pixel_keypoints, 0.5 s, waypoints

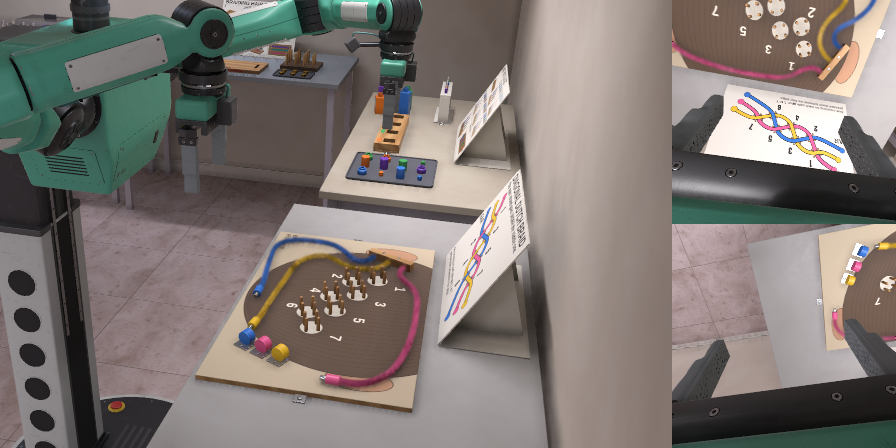R -194 -81 1115, -5 90 42, 18 -41 89, 110. L 115 -228 1558, -5 90 42, 18 -41 89, 110. Base. Camera 882, 5 -90 -42

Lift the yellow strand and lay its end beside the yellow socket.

R419419584406531617432514546 L512344500518421477500431526 B500500500
